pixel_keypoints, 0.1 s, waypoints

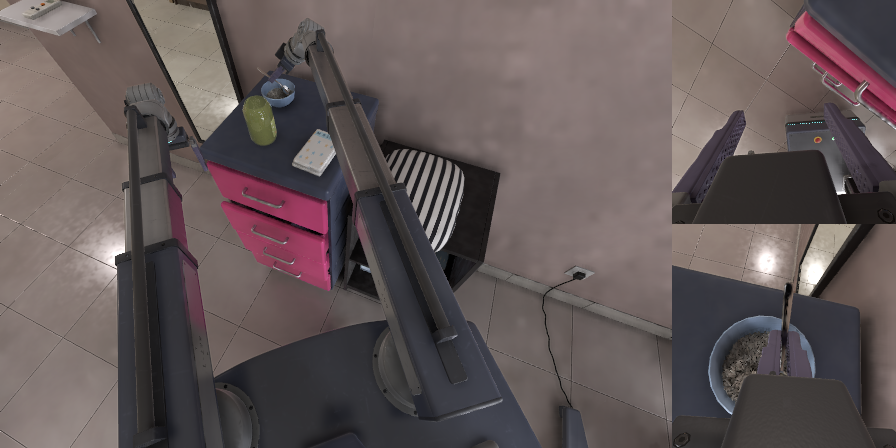R -211 -492 1031, -60 12 79, 33 -87 38, 6. L -431 -158 900, 0 52 85, 95 -26 16, 80. Camera 698, 0 -52 -85

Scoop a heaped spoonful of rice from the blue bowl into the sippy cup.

R448251505431284509433280505 L334372500370412500335424500
